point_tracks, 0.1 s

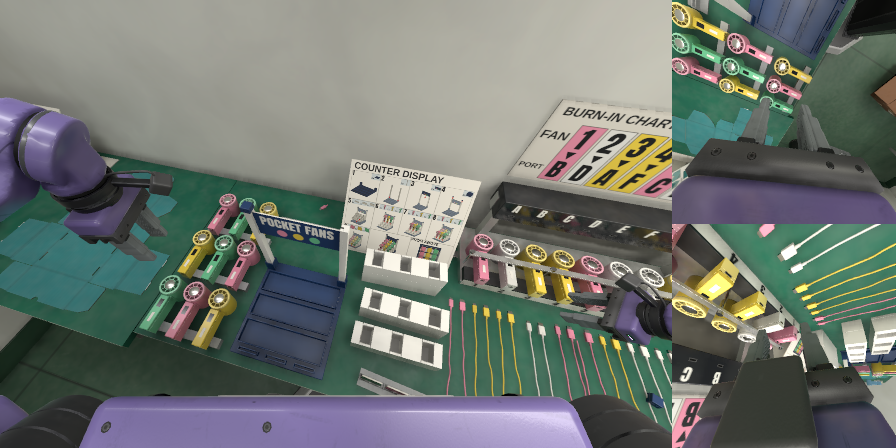R 557 196 599, -28 16 95, -61 73 -30, 46. L -329 33 452, 0 58 81, 0 81 -58, 40. Base. Head 0 54. Camera 761, 0 -58 -81
0: (645.4, 316.3, 0.485)
1: (576.9, 295.2, 0.609)
2: (567.5, 318.4, 0.589)
10: (98.7, 196.5, 0.355)
11: (142.0, 256.7, 0.435)
12: (156.4, 227.9, 0.470)
base: (0.000, 0.000, 0.000)
head: (0.000, 0.949)

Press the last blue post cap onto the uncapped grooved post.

0: (671.1, 342.6, 0.485)
1: (603.5, 317.6, 0.609)
2: (586.8, 333.7, 0.593)
